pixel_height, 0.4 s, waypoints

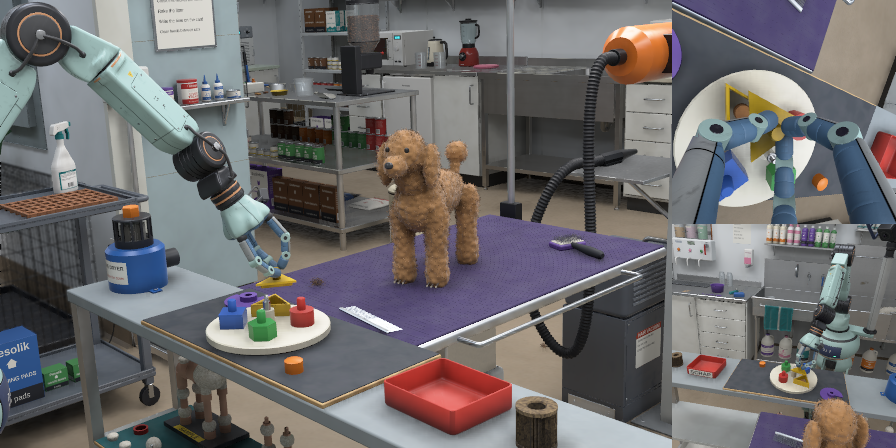R -133 474 1616, 51 86 3, 49 -26 -83, 9, tips 0 -15 146, 5 3 142, -13 8 146. Base. Camera 597, -1 24 97, 100 5 0

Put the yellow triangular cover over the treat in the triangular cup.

R272272107500503500491t500507497i499500500m507491495 B500500500
